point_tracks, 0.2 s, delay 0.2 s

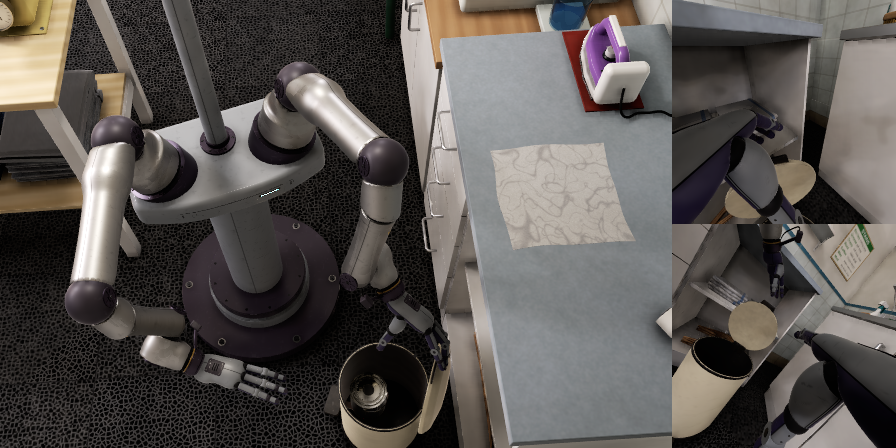R -205 394 1724, 47 56 68, 83 -1 -56, 106, tips 17 -13 136, 33 159 105, 6 171 109, -22 162 104. L 170 301 1608, -7 90 44, -95 -20 26, 106, tips 11 20 132, 30 -129 131, 5 -130 135, -19 -129 129. Camera 2220, -3 -49 -87
0: (223.1, 362.9, 1.642)
1: (232.4, 380.5, 1.760)
2: (271.3, 386.6, 1.689)
3: (0.017, -0.013, 0.136)
4: (0.033, 0.159, 0.105)
5: (0.006, 0.171, 0.109)
6: (-0.022, 0.162, 0.104)
10: (415.7, 310.5, 1.555)
11: (382.9, 347.9, 1.624)
12: (436.3, 361.5, 1.592)
13: (0.011, 0.020, 0.132)
14: (0.030, -0.129, 0.131)
15: (0.005, -0.130, 0.135)
16: (-0.019, -0.129, 0.129)

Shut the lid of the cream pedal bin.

0: (223.2, 362.9, 1.642)
1: (232.4, 380.5, 1.760)
2: (271.3, 386.6, 1.689)
3: (0.016, -0.012, 0.136)
4: (0.034, 0.158, 0.105)
5: (0.005, 0.171, 0.109)
6: (-0.022, 0.161, 0.104)
10: (418.1, 322.7, 1.600)
11: (385.8, 358.4, 1.668)
12: (437.7, 372.3, 1.636)
13: (0.012, 0.020, 0.132)
16: (-0.019, -0.130, 0.129)
